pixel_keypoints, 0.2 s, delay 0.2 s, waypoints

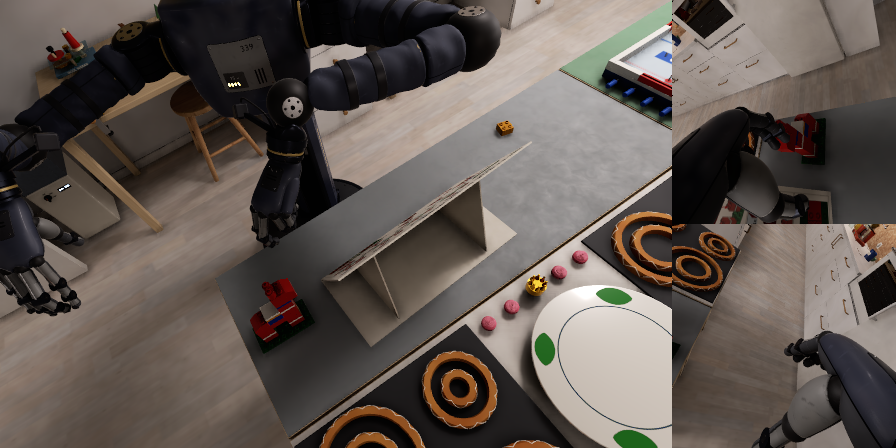R -416 74 598, 17 53 83, 29 78 -56, 96, tips 15 -12 123, 21 106 124, 4 106 125, -13 107 122, -28 104 102. L -100 -4 704, 17 53 83, 49 -78 40, 62, tips 15 -8 124, 24 -85 125, 6 -85 125, -10 -40 66, -21 -39 60. Base. Camera 796, -17 -54 -83

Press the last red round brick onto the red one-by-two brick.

done
